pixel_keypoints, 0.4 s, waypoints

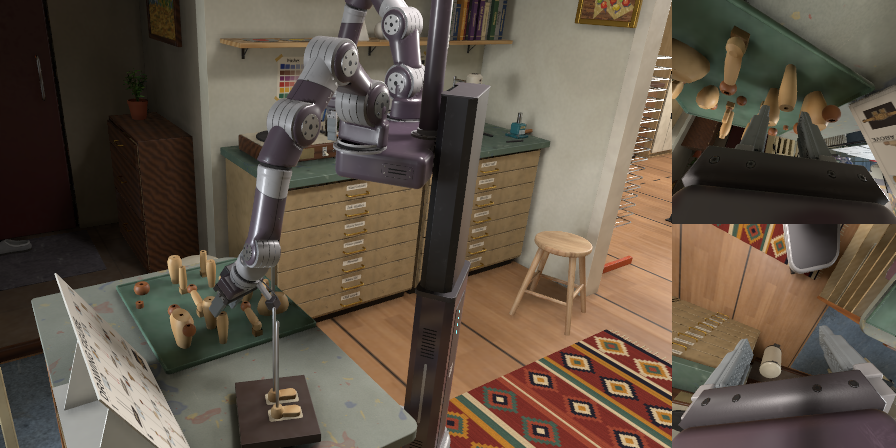R 7 -302 1863, -4 92 39, -38 34 -86, 94. L -263 191 1304, -49 60 64, -62 28 -73, 41. Base. Camera 799, 4 -92 -39

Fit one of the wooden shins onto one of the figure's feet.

R503310500507359500494369500 L408606514378653513397638513 B500500500
